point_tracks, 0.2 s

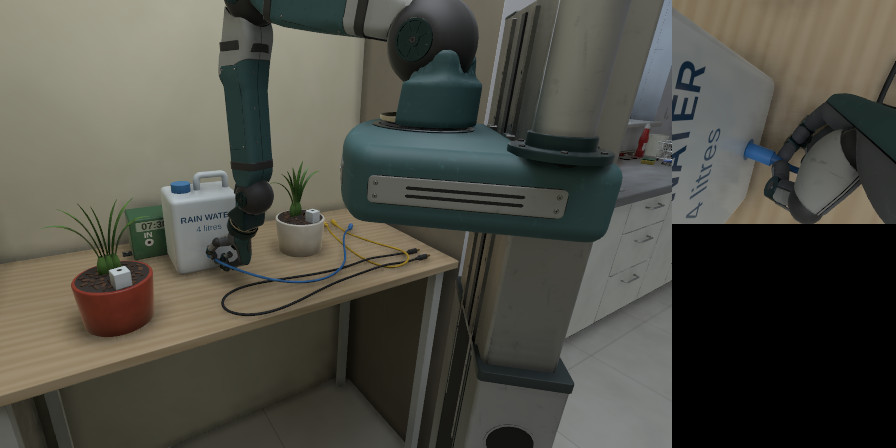R -293 88 933, -88 38 28, 47 67 57, 0, tips 19 38 106, 19 55 109, 7 45 63. Base. Camera 466, 4 -93 -35
0: (252.8, 241.9, 0.899)
1: (208.3, 257.8, 0.928)
2: (213.8, 263.0, 0.939)
3: (0.019, 0.038, 0.106)
4: (0.019, 0.055, 0.109)
5: (0.007, 0.045, 0.063)
base: (0.000, 0.000, 0.000)

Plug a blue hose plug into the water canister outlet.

0: (254.2, 241.8, 0.895)
1: (209.5, 258.3, 0.923)
2: (215.2, 263.6, 0.935)
3: (0.020, 0.052, 0.097)
4: (0.022, 0.038, 0.097)
base: (0.000, 0.000, 0.001)
